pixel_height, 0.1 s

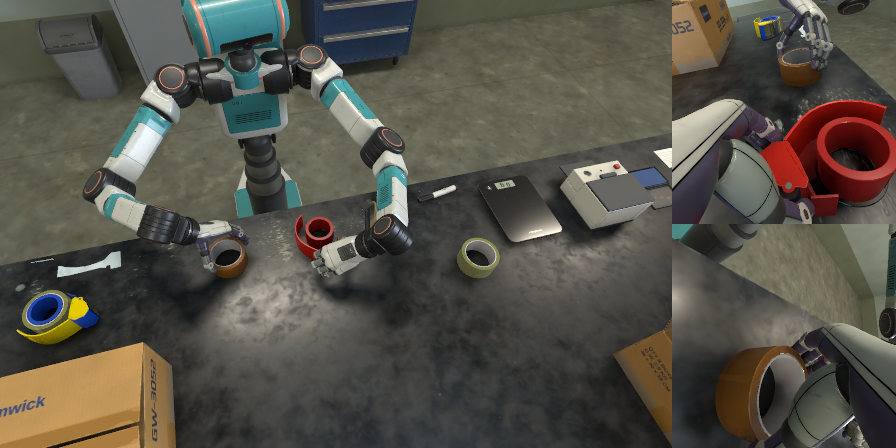R -263 904 512, 32 90 -31, 47 13 87, 93, tips 15 -6 122, 21 104 118, 4 101 122, -12 98 119, -28 98 100. L 2 905 519, -21 88 42, 89 0 45, 56, tips 16 -10 122, 21 -81 123, 4 -80 123, -13 -78 120, -28 -86 105. Camera 946, 2 83 56, 100 -2 0

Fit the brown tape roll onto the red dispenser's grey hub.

R226253042500500500484t501540499i500483504m500482501r500501500l500500501 L328251041500500500481t503458488i500523497m500513497r500503500l500509502
